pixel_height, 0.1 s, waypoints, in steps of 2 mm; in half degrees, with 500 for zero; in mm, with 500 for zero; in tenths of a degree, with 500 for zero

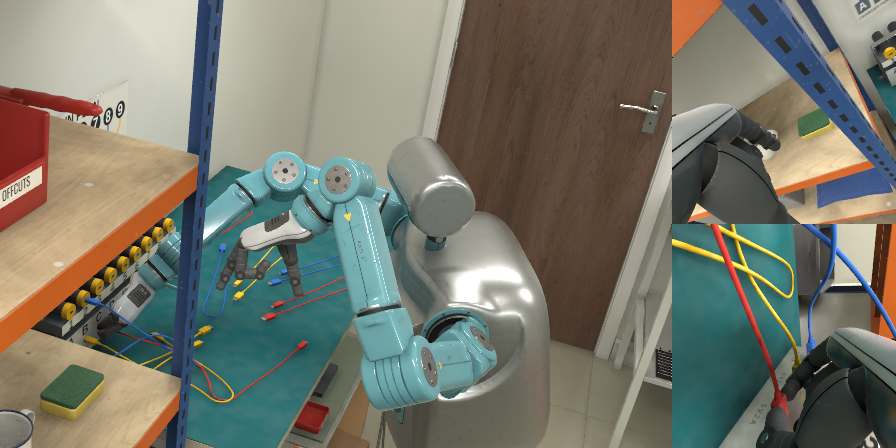R -329 1120 1570, -64 75 17, -21 5 -98, 4, tips 19 33 106, 18 59 108, 7 45 62. L -13 727 1175, 0 100 0, 100 0 9, 72, tips 15 12 123, 16 -105 124, 6 -44 74. Base. Camera 1938, 7 46 89, 99 -14 0

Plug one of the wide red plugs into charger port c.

R101327409500500500496t500521488i504481488m500500500 L258286605500500500501t500500500i500500500m500500500 B500500500
